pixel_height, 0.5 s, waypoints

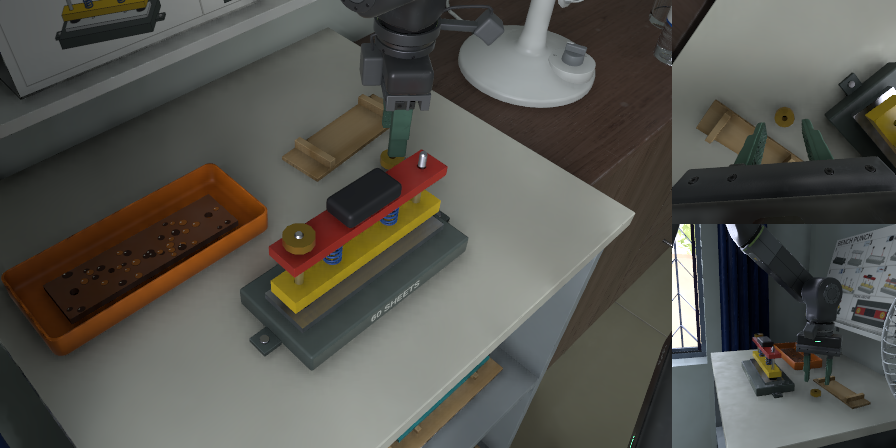R 87 524 646, 0 100 0, 7 0 -100, 44. Camera 576, 2 73 69, 100 -3 0

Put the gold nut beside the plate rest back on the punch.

R391154016500502500460
